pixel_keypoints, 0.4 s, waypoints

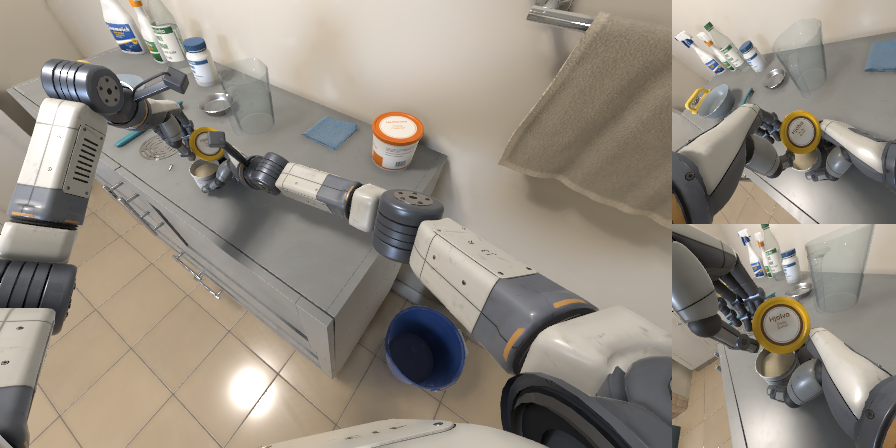R -288 -106 628, -81 39 44, -8 -81 57, 54, tips 18 14 124, 25 83 125, 8 84 125, -10 43 56, -22 42 51. L -300 -155 567, 14 55 83, 22 80 -56, 25, tips 14 -31 123, 21 -69 124, 4 -71 124, -13 -73 122, -28 -75 110. Camera 467, 0 -58 -82

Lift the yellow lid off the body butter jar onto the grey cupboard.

R408393502373446510378419498t501539488i497479497m498480495r499500500l500499501 L314301489353400477356368503t501516502i500491501m500494501r500494500l500494499
